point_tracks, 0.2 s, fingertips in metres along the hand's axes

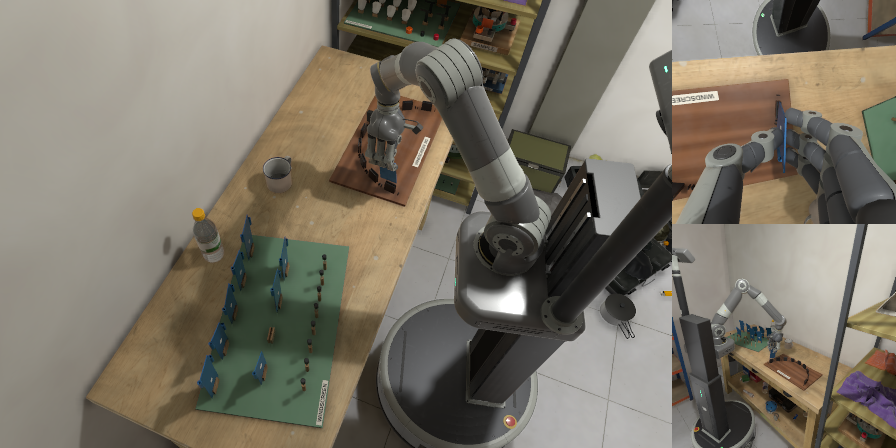R 153 -192 1554, 5 70 71, -53 63 -58, 0, tips 0 -12 175, 30 9 177, 0 8 177, -30 10 177. Base. Camera 1338, 0 -55 -83
0: (386.8, 125.1, 1.468)
1: (387.7, 156.8, 1.559)
2: (384.5, 160.6, 1.548)
3 thumb: (0.000, -0.012, 0.175)
4 index: (0.030, 0.009, 0.177)
5 middle: (0.000, 0.008, 0.177)
6 ring: (-0.030, 0.010, 0.177)
base: (0.000, 0.000, 0.000)

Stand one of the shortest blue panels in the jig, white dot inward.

0: (387.0, 126.4, 1.470)
1: (387.9, 158.0, 1.561)
2: (384.8, 161.7, 1.549)
3 thumb: (0.000, 0.003, 0.168)
4 index: (0.030, 0.001, 0.174)
5 middle: (0.000, 0.002, 0.174)
6 ring: (-0.030, 0.002, 0.174)
